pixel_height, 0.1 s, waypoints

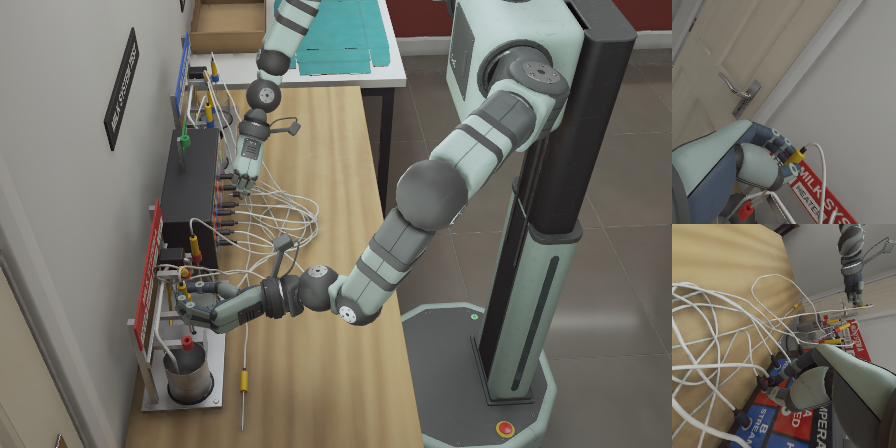R -186 940 1107, -34 94 0, 1 0 -100, 0, tips 13 30 105, 14 49 106, 6 37 55, -8 32 50. L -218 798 700, -91 2 42, 41 -5 91, 8, tips 13 -30 103, 20 -50 104, 5 -51 105, -9 -37 47. Base. Camera 1039, 1 68 73, 100 -1 0

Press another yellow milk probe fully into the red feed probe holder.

R235191099500501500501t502510497i500490496m500500500r500500500 L181300226503500498492t502485495i498507498m500507496r500501500 B500500500
